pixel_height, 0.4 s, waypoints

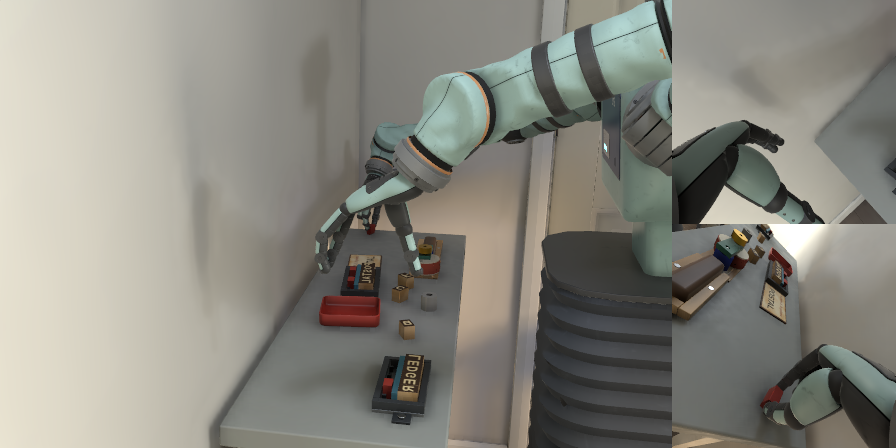R 81 490 1648, 0 100 0, -56 0 -83, 7, tips 13 25 104, 13 54 105, 6 36 61. L 40 280 786, 0 100 0, 98 0 -20, 81, tips 13 10 103, 18 -89 104, 3 -90 105. Base. Camera 513, 0 28 96, 100 0 0

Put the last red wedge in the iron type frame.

R370207061500500500493t501513496i502486496m500500495 L370264233500500500500 B500500500
